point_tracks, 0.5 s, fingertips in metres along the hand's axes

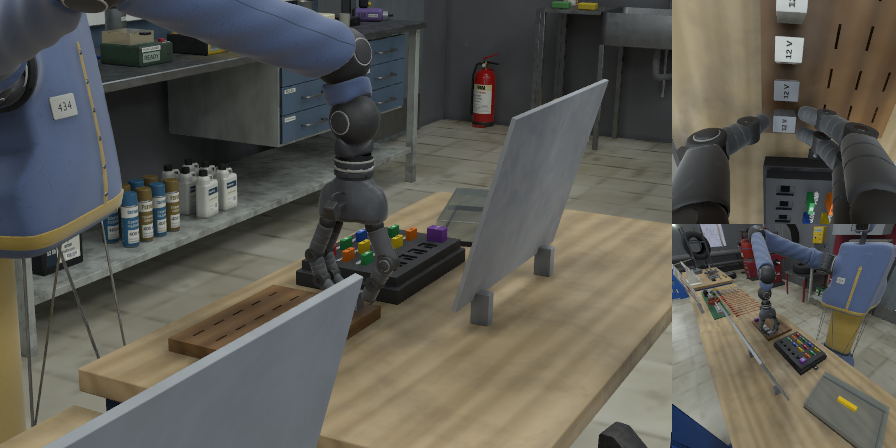R 25 98 1738, -1 96 27, -86 -15 48, 35, tips 0 -30 177, 15 28 177, -15 28 178. Base. Camera 624, 1 -96 -27
0: (352.4, 211.4, 1.705)
1: (366.9, 289.1, 1.724)
2: (336.0, 282.9, 1.751)
3 thumb: (0.000, -0.030, 0.177)
4 index: (0.015, 0.028, 0.177)
5 middle: (-0.015, 0.028, 0.178)
base: (0.000, 0.000, 0.000)

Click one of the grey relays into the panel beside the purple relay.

0: (352.4, 212.0, 1.705)
1: (364.5, 289.2, 1.727)
2: (338.6, 284.0, 1.749)
3 thumb: (0.000, -0.025, 0.177)
4 index: (0.015, 0.024, 0.177)
5 middle: (-0.015, 0.023, 0.178)
